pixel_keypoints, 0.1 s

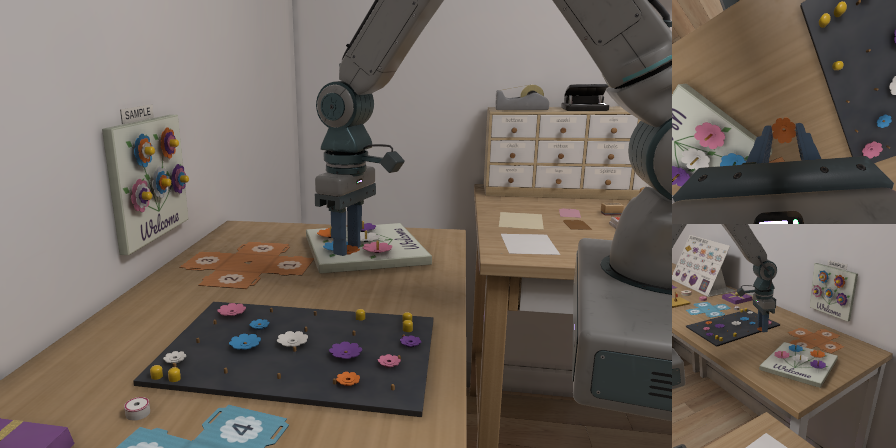R 18 33 925, 2 96 28, -54 25 -80, 33. Base. Camera 1175, -2 -96 -28

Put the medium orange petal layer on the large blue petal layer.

R504411560512508554497519562 B500500500
